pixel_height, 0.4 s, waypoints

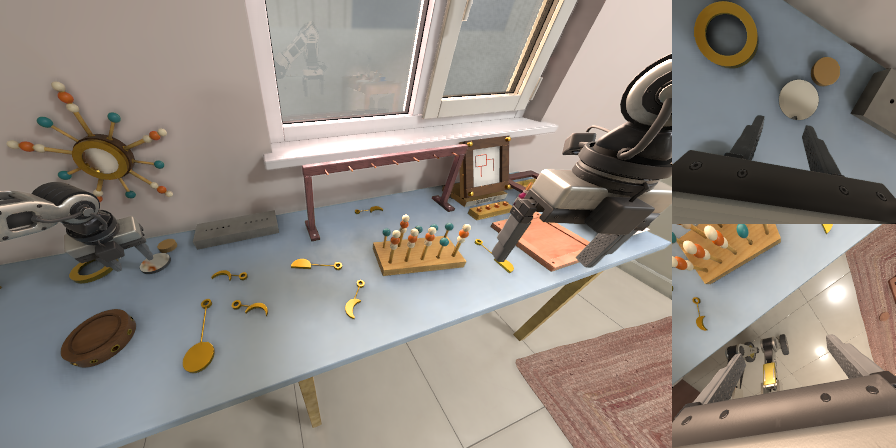R 302 238 225, 0 100 0, 100 0 -9, 110. L -498 414 372, -17 96 24, 82 0 57, 53. Base. Camera 486, 0 63 78, 100 0 0

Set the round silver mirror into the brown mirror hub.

R543253248 L145250054488507492557 B500500500
